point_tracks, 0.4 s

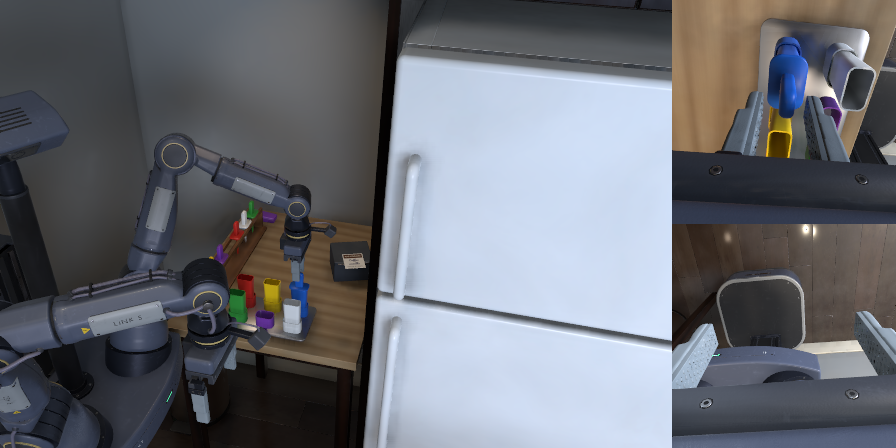R -205 283 996, -3 84 54, -21 52 -83, 110. L -103 130 1565, -3 84 55, -21 53 -82, 32. Base. Camera 1114, 3 -84 -54
0: (210.3, 335.7, 0.932)
1: (229.9, 359.8, 1.050)
2: (200.9, 416.9, 0.943)
10: (296.8, 234.5, 1.500)
11: (294.5, 276.9, 1.544)
12: (299.6, 265.4, 1.587)
base: (0.000, 0.000, 0.000)

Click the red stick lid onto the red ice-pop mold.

0: (210.2, 335.7, 0.932)
1: (229.9, 359.8, 1.050)
2: (200.9, 416.9, 0.943)
10: (281.4, 208.3, 1.533)
11: (281.7, 251.3, 1.573)
12: (280.7, 240.7, 1.617)
